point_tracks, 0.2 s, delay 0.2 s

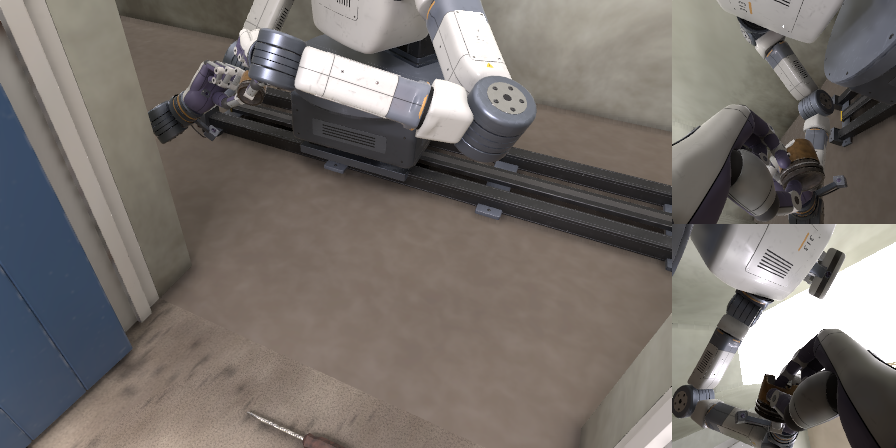R -168 -261 905, 78 26 -57, 33 -94 3, 0, tips 20 35 122, 17 52 122, 6 45 63, -10 43 56, -22 41 51. L -154 -265 868, -51 28 81, -13 91 -40, 10, tips 15 -19 119, 21 -42 104, 7 -45 63, -10 -43 56, -22 -42 51. Base. Camera 746, 1 -74 -67
0: (208.8, 81.8, 0.973)
1: (246.0, 92.1, 0.904)
2: (249.5, 82.4, 0.905)
3: (0.020, 0.035, 0.122)
4: (0.017, 0.052, 0.122)
5: (0.006, 0.045, 0.063)
6: (-0.010, 0.043, 0.056)
7: (-0.022, 0.041, 0.051)
10: (277.9, 40.2, 0.770)
11: (249.6, 85.5, 0.862)
12: (252.9, 72.8, 0.874)
13: (0.015, -0.019, 0.119)
14: (0.021, -0.042, 0.104)
15: (0.007, -0.045, 0.063)
16: (-0.010, -0.043, 0.056)
17: (-0.022, -0.042, 0.051)
base: (0.000, 0.000, 0.000)

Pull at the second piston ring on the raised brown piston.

0: (208.7, 81.9, 0.973)
1: (245.9, 91.9, 0.904)
2: (249.4, 82.2, 0.905)
3: (0.020, 0.067, 0.105)
4: (0.023, 0.026, 0.106)
5: (0.006, 0.044, 0.063)
6: (-0.010, 0.044, 0.055)
7: (-0.021, 0.041, 0.051)
10: (277.9, 40.5, 0.770)
11: (248.2, 91.2, 0.857)
12: (254.5, 67.2, 0.879)
13: (0.016, -0.001, 0.125)
14: (0.017, -0.072, 0.107)
15: (0.007, -0.042, 0.067)
16: (-0.010, -0.040, 0.060)
17: (-0.021, -0.039, 0.054)
